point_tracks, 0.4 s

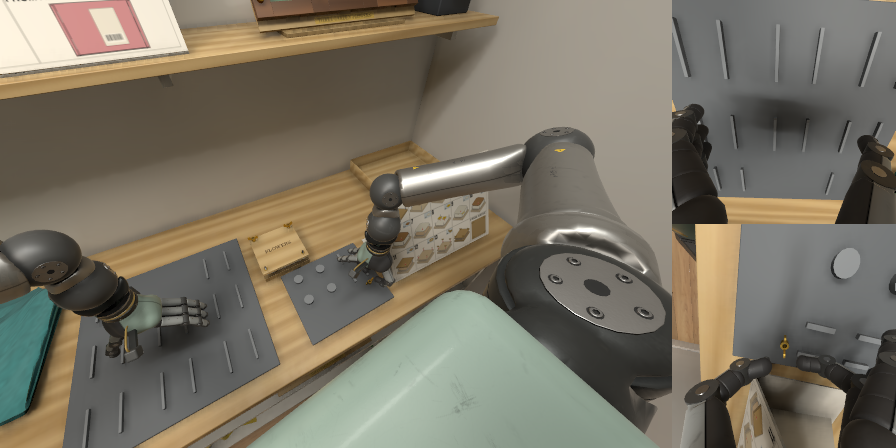R 103 154 718, -1 65 76, -74 -51 44, 25, tips 0 -22 129, 23 102 129, 0 20 131, -23 100 132. L -398 250 560, -1 66 75, -89 34 -31, 126, tips 0 92 134, 23 -90 136, 0 -90 136, -23 -90 137. Base. Head -34 49. Camera 693, 0 -66 -75
0: (375.4, 252.3, 0.627)
1: (376.2, 279.9, 0.708)
2: (364.0, 270.7, 0.727)
3: (0.000, -0.022, 0.129)
4: (0.023, 0.102, 0.129)
5: (0.000, 0.020, 0.131)
6: (-0.023, 0.100, 0.132)
10: (129.1, 311.7, 0.470)
11: (125.0, 348.0, 0.537)
12: (195.6, 317.5, 0.583)
13: (0.000, 0.092, 0.134)
14: (0.023, -0.090, 0.136)
15: (0.000, -0.090, 0.136)
16: (-0.023, -0.090, 0.137)
base: (0.000, 0.000, 0.000)
head: (-0.593, 0.850)

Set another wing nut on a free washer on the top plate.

0: (373.4, 256.7, 0.648)
1: (374.4, 283.1, 0.729)
2: (362.5, 274.1, 0.748)
4: (0.023, 0.103, 0.129)
5: (0.000, 0.021, 0.131)
6: (-0.023, 0.103, 0.128)
10: (129.0, 311.8, 0.470)
11: (125.1, 348.0, 0.537)
12: (195.7, 317.5, 0.582)
14: (0.023, -0.089, 0.137)
15: (0.000, -0.090, 0.137)
16: (-0.023, -0.090, 0.136)
head: (-0.591, 0.850)
